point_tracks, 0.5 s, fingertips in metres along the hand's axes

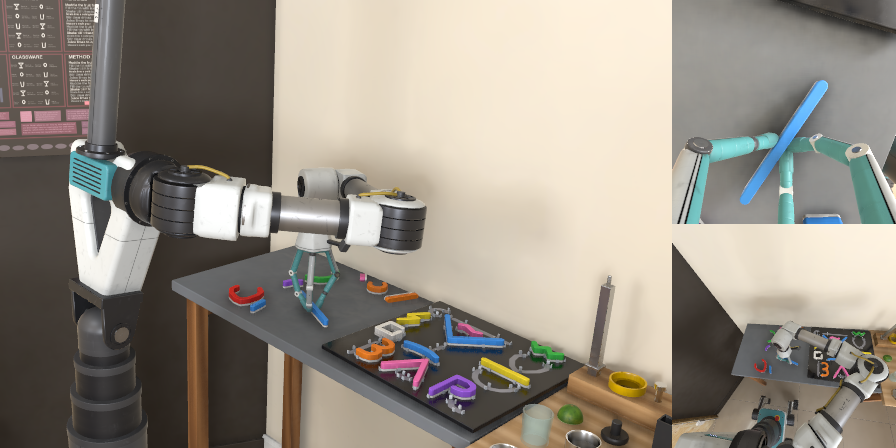R -56 190 1939, -5 94 33, -89 11 -44, 7, tips 0 -13 199, 4 7 198, -6 6 197. Base. Camera 833, 5 -94 -32
0: (312.6, 257.1, 1.900)
1: (315.9, 304.8, 1.945)
2: (305.4, 306.5, 1.933)
3 thumb: (0.000, -0.013, 0.199)
4 index: (0.004, 0.007, 0.198)
5 middle: (-0.006, 0.006, 0.197)
base: (0.000, 0.000, 0.000)

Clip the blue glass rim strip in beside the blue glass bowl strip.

0: (354.2, 239.9, 1.866)
1: (357.0, 288.4, 1.913)
2: (347.6, 290.5, 1.901)
3 thumb: (0.000, 0.004, 0.192)
4 index: (-0.009, -0.011, 0.190)
5 middle: (0.005, -0.007, 0.191)
